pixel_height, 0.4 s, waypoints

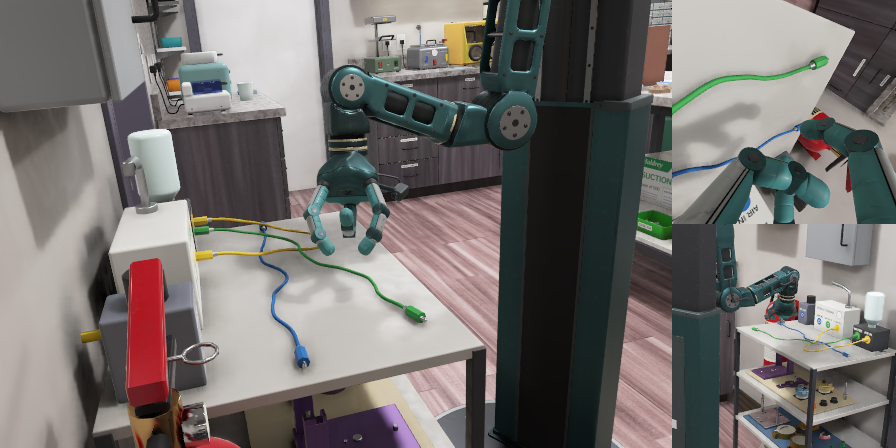R -4 281 700, -7 67 -74, -4 -74 -67, 40, tips 0 29 106, 24 14 152, -24 14 152. Base. Camera 350, -2 33 94, 100 7 0

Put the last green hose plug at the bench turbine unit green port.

R407279048518456501500t500500499i500500500m500500500 B500500500
